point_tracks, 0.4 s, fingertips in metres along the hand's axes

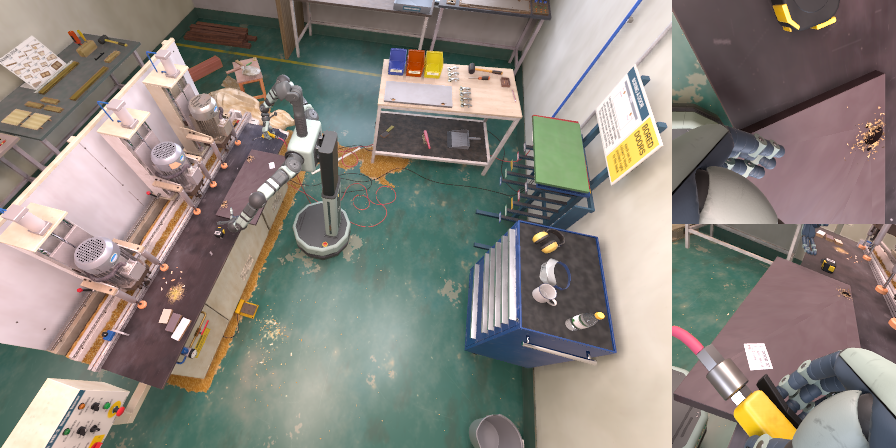R -478 -660 2302, 45 58 68, -47 80 -38, 27, tips 14 20 104, 18 62 105, 3 58 105, -10 58 101. L -667 -71 1990, -29 -80 52, -3 -54 -84, 81, tips 13 11 103, 18 -89 104, 3 -90 106, -10 -90 102. Base. Camera 1803, -2 -50 -87
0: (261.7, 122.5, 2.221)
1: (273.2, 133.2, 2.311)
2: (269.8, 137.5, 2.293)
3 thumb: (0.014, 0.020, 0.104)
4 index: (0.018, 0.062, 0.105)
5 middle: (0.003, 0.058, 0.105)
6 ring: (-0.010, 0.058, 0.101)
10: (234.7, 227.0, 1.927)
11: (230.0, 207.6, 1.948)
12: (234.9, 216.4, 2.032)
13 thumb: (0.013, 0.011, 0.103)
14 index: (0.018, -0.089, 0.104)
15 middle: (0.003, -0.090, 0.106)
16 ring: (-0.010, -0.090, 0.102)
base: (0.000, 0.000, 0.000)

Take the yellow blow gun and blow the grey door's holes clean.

0: (266.5, 116.4, 2.271)
1: (274.8, 127.7, 2.372)
2: (273.1, 130.6, 2.357)
3 thumb: (0.015, 0.060, 0.083)
4 index: (0.018, 0.041, 0.099)
5 middle: (0.004, 0.048, 0.101)
6 ring: (-0.010, 0.053, 0.101)
13 thumb: (0.012, 0.010, 0.104)
14 index: (0.018, -0.089, 0.105)
15 middle: (0.004, -0.090, 0.106)
16 ring: (-0.010, -0.090, 0.103)
